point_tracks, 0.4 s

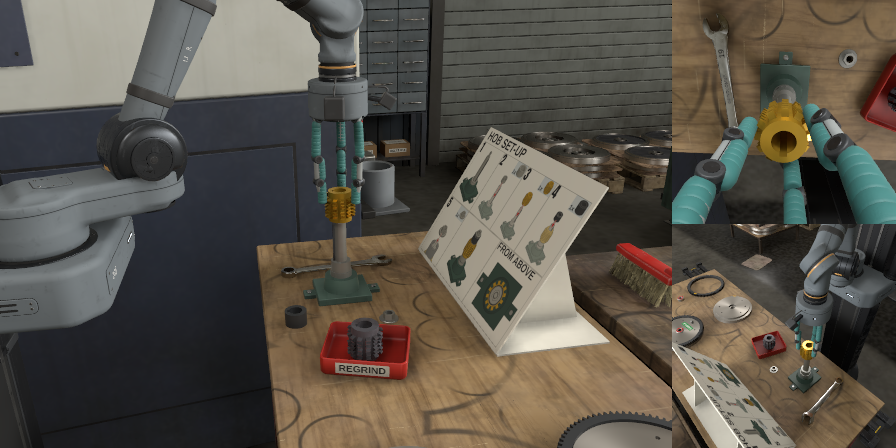R 7 -56 1085, 2 93 36, 81 19 -55, 51. Base. Camera 538, -2 -93 -36
0: (337.4, 125.1, 1.041)
1: (322.8, 188.5, 1.104)
2: (355.5, 195.1, 1.065)
base: (0.000, 0.000, 0.000)

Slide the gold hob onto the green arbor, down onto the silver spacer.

0: (336.7, 134.7, 1.047)
1: (325.0, 197.8, 1.107)
2: (351.6, 203.5, 1.075)
